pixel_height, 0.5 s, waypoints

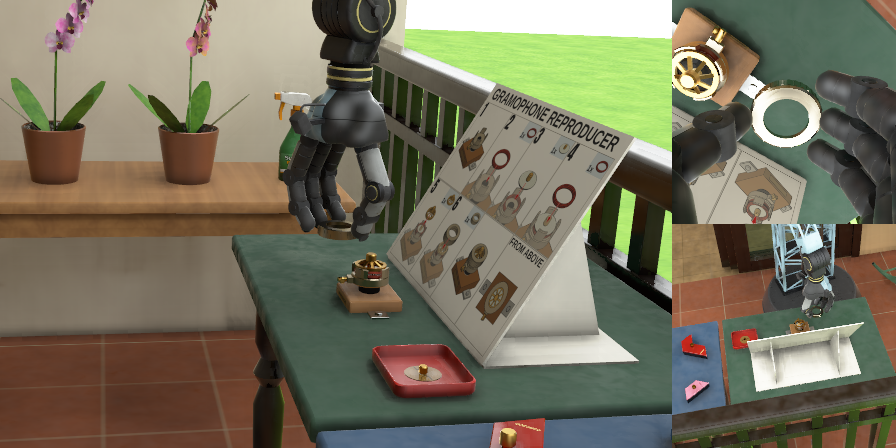R 25 358 1352, -1 100 0, -72 -1 69, 51, tips 0 -37 175, 30 31 177, 0 38 179, -30 32 177. Camera 453, 1 26 96, 100 -5 0

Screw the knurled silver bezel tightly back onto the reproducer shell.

R367222104501415500485t500506499i500500500m500491499r500500500
